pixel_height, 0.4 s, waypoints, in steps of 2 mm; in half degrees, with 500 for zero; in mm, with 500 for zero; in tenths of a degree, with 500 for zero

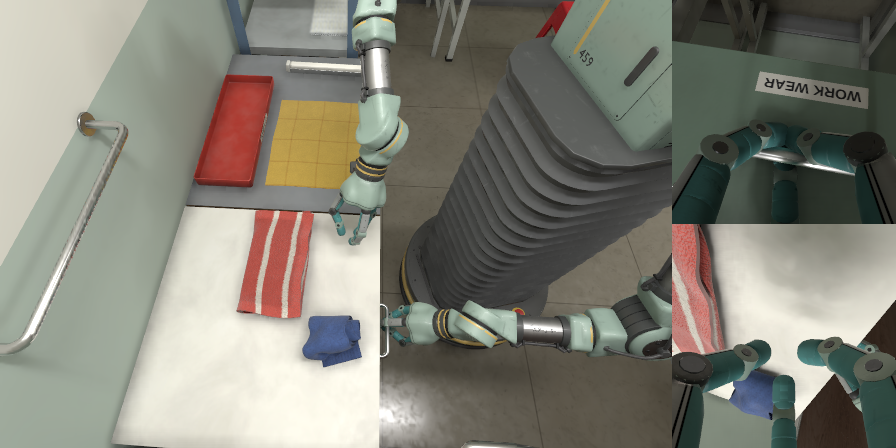R 27 697 362, -22 89 -41, 92 5 -38, 24, tips 0 -20 147, 17 10 146, -17 10 146. L 111 874 207, -69 70 17, 31 50 -81, 0, tips 0 8 143, 6 0 145, -4 -1 145. Base. Camera 1556, -1 88 48, 100 1 0

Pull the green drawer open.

R350232430500500500501t500500500i500500501m499500500 L410324341499501491518t500482489i471514475m529515472 B500500500
